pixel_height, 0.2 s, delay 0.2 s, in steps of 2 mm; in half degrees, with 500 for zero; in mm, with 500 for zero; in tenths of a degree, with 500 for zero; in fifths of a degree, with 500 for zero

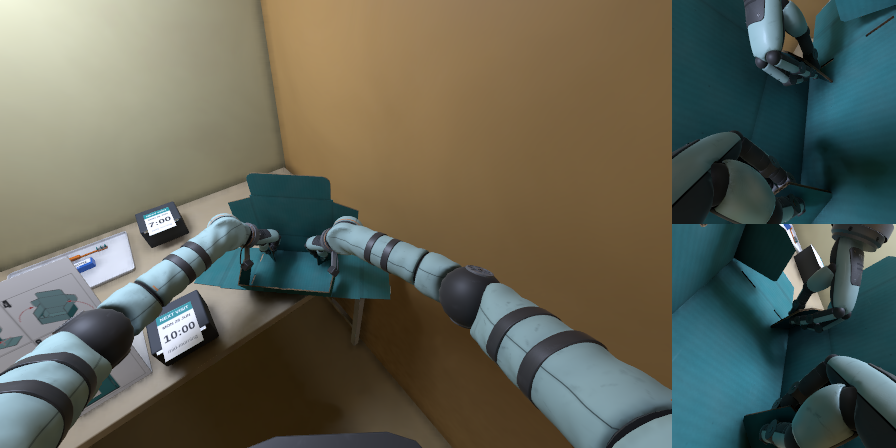R -50 603 494, 9 97 24, -88 -3 47, 0, tips 13 29 104, 17 40 105, 5 37 102. L -195 595 509, -13 97 20, -75 4 -66, 0, tips 13 -32 104, 18 -41 105, 2 -42 105. Base. Head -2 40. Camera 1441, 0 69 73, 100 0 0

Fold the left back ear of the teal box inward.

R318258414499500500501t504535481i498479487m500494496 L271252417500500500501t504470483i498521487m503511493 B500500500
